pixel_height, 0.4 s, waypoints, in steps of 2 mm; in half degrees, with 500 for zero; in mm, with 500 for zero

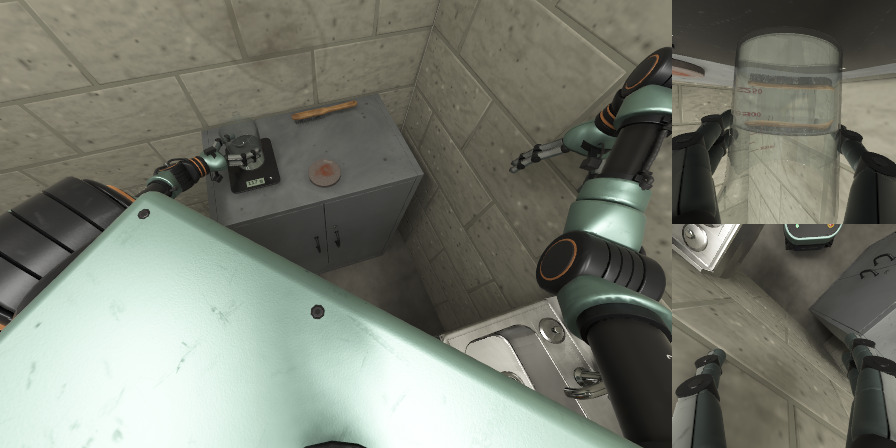R 492 478 359, 0 100 0, -88 0 47, 126, tips 0 -75 146, 12 74 147, -12 74 147. L -308 644 609, 59 26 76, -79 0 61, 103, tips 0 61 147, 12 -59 147, -12 -60 147. Camera 1641, 0 90 44, 100 0 0

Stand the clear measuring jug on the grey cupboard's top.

R549175581500500500500 L247138511500500500486t500465499i500529500m500531500
